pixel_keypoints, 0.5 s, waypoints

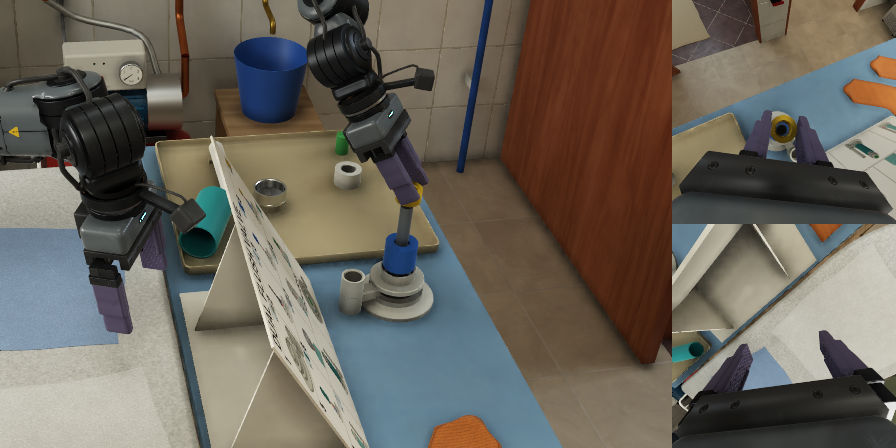R -221 73 1238, 5 77 64, -25 63 -74, 94. L 104 -52 1537, 48 81 33, -34 52 -79, 35. Base. Camera 1030, 8 -81 -58

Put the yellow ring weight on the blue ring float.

R283470500 L532341504571455512576445495 B500500500
